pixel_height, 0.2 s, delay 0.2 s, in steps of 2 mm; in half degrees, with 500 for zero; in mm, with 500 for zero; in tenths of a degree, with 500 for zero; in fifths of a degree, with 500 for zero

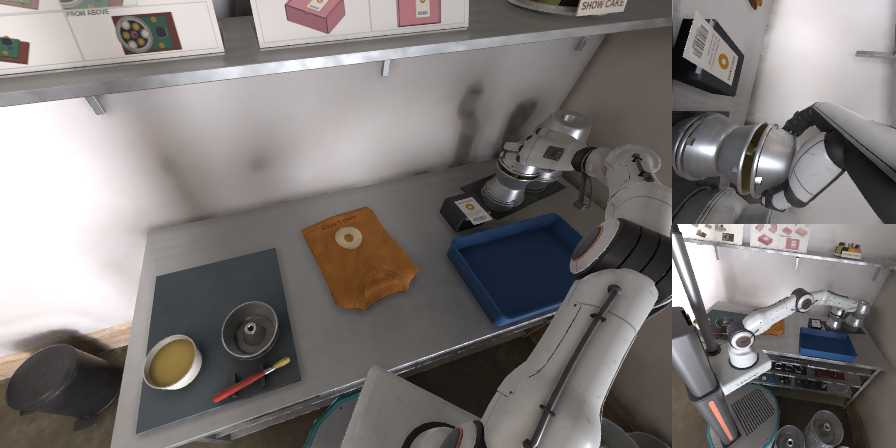R 630 555 753, 32 55 77, -91 -6 42, 110, tips 21 1 177, 33 135 178, 9 129 178, -14 61 79, -31 60 72. Base. Head 26 50. Camera 1646, 0 77 64, 100 0 0

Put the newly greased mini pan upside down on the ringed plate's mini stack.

R523159539500500500485t501533499i499482501m500484498r499500500l501500500 B500500500
